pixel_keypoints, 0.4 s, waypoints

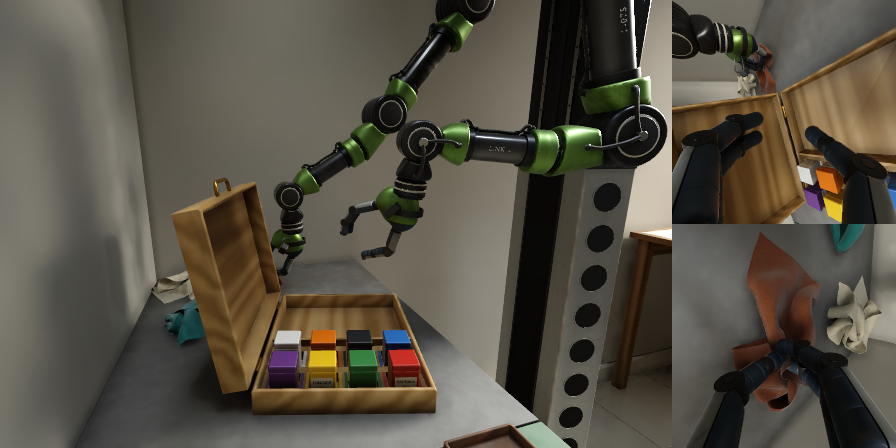R -197 143 994, -57 81 16, -82 -55 -16, 0, tips 0 -5 146, 12 1 145, -12 5 148. L 46 35 737, -64 57 51, 58 80 -16, 46, tips 0 32 145, 12 -31 147, -12 -31 147. Base. Camera 399, 0 -98 -22

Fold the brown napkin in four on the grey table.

R454505496433559496427552495t500517491i500491495m500483492 L563472500529541501513507499t500500500i500500500m500500500 B500500500
